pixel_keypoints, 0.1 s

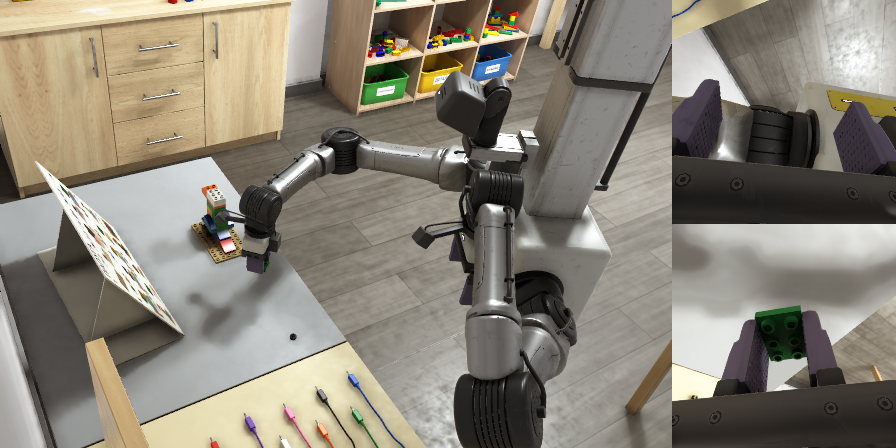R -184 90 1550, -11 76 64, 23 -61 76, 31. L 221 88 1110, -12 76 63, -3 -64 77, 94. Base. Camera 1182, 11 -76 -64

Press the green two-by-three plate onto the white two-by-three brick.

R412462514408524521412518505 L647495500
